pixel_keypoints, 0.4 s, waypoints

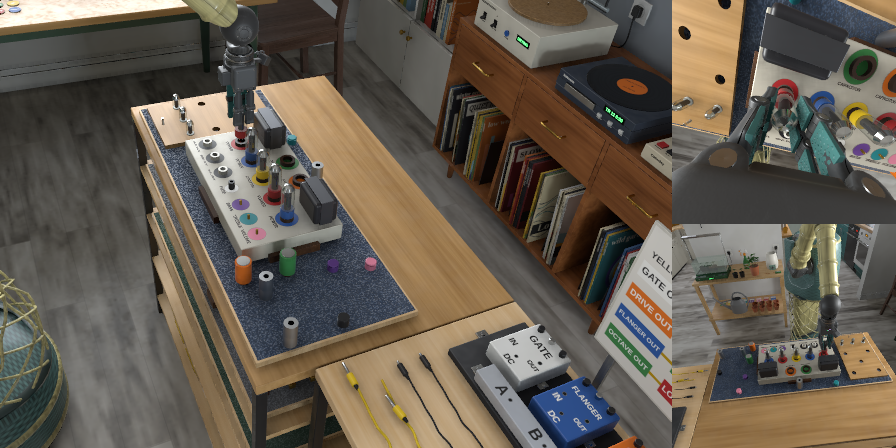R -232 -269 1676, -8 74 67, 43 63 -64, 27. Base. Camera 1096, 8 -74 -67

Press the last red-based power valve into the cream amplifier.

R404277507402337503407347509
